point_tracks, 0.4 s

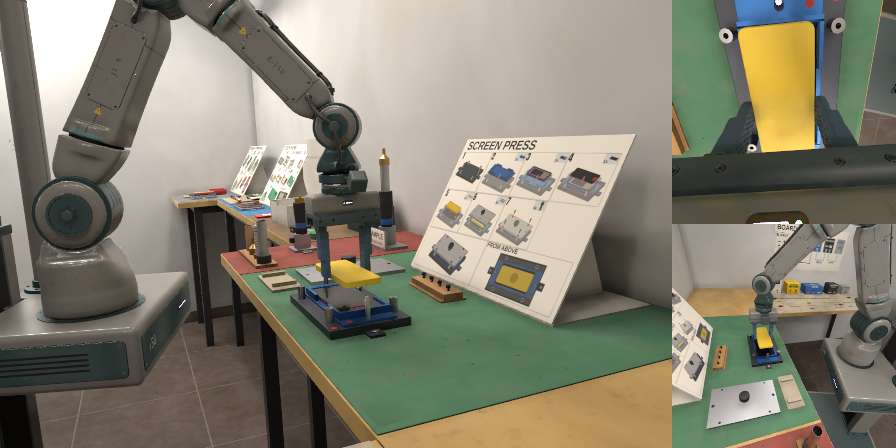R 16 69 872, 6 99 15, -93 11 -34, 58. Base. Camera 283, -6 -99 -16
0: (340.7, 192.0, 0.854)
1: (366.8, 262.8, 0.886)
2: (322.3, 269.4, 0.859)
base: (0.000, 0.000, 0.000)

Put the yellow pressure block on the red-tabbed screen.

0: (339.3, 202.2, 0.860)
1: (363.4, 272.5, 0.891)
2: (322.4, 278.6, 0.866)
